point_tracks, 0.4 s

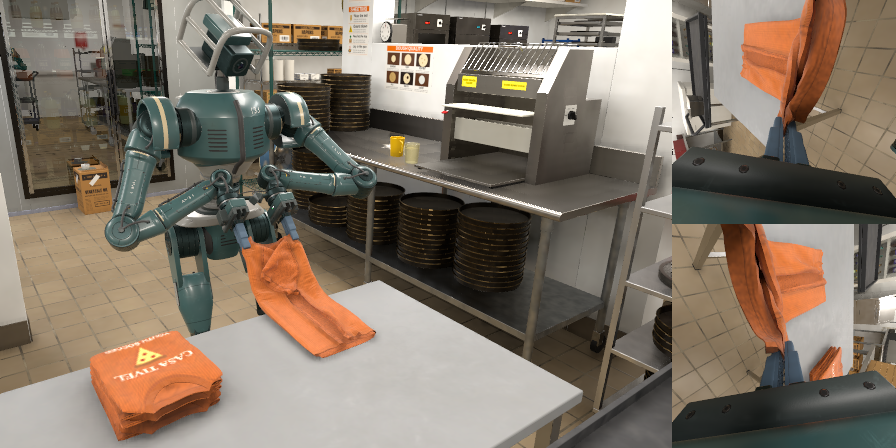R -249 60 1473, 38 86 -34, 41 -48 -77, 4. L -123 38 1554, 39 86 -32, -41 47 78, 5. Base. Camera 675, 2 -95 -32
0: (230.5, 207.4, 1.513)
1: (243.0, 246.7, 1.482)
2: (245.5, 242.7, 1.464)
10: (277.9, 201.0, 1.593)
11: (291.1, 238.2, 1.564)
12: (294.0, 234.3, 1.545)
base: (0.000, 0.000, 0.000)

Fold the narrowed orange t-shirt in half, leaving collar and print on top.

0: (234.0, 195.0, 1.483)
1: (245.5, 236.3, 1.464)
2: (248.1, 233.5, 1.447)
10: (281.7, 189.2, 1.562)
11: (293.2, 228.4, 1.544)
12: (296.2, 225.7, 1.527)
